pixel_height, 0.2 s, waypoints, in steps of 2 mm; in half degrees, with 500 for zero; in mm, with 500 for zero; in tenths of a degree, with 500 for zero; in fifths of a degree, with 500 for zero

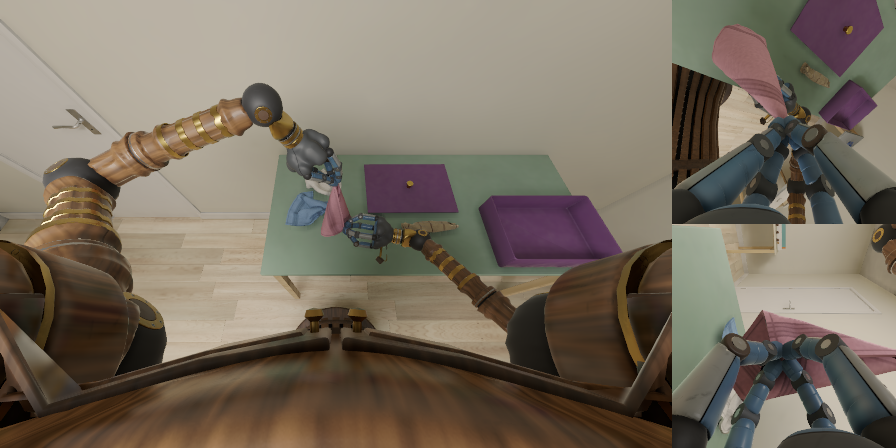R 42 790 399, -98 3 20, 12 -71 70, 3, tips 0 -13 175, 10 -3 173, -2 10 173, -14 1 175. L -11 544 438, 50 86 0, 14 -9 99, 0, tips 0 10 183, 8 -1 183, -4 -6 182, -12 5 181. Base. Head 0 62. Camera 1786, 0 89 47, 100 0 0

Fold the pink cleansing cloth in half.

R346227498500500500497t500511493i484503490m502484489r520499487 L332179621499499501500t500471482i461501475m504538476r535495476 B500500500 E501500
